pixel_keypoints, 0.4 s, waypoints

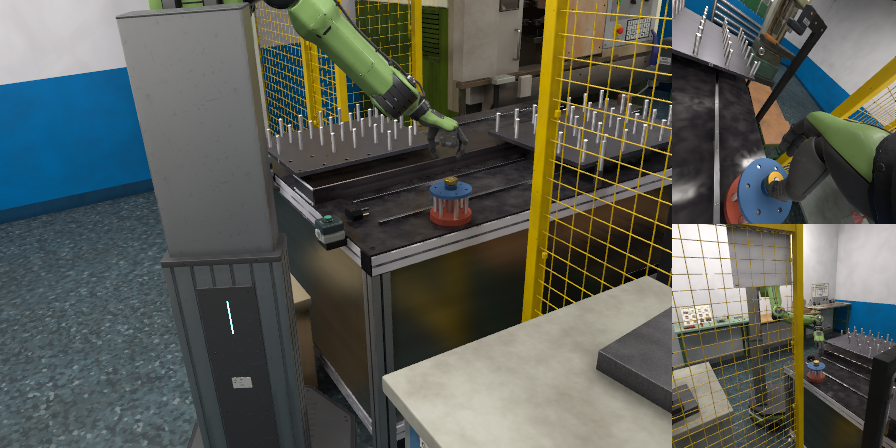R 319 -202 1669, 17 91 39, 95 -5 -31, 46, tips 15 16 124, 24 77 125, 6 78 125, -10 40 66. Base. Camera 747, -7 -90 -43

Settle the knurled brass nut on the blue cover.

R600326519593388514615383525t500500500i500500500m500500499r500500499 B500500500
